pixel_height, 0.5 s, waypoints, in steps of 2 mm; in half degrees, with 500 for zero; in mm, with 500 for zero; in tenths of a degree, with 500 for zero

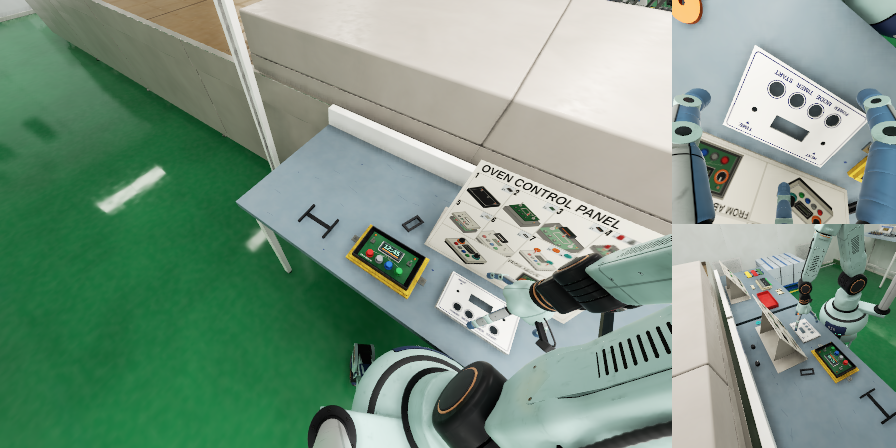R 423 616 108, 0 100 0, -80 0 60, 142, tips 0 -91 141, 79 45 141, -79 46 141. Base. Camera 1536, 0 86 51, 100 0 0

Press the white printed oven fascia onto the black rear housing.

R487314433500500500500t500500500i500501500m500499500 B500500500
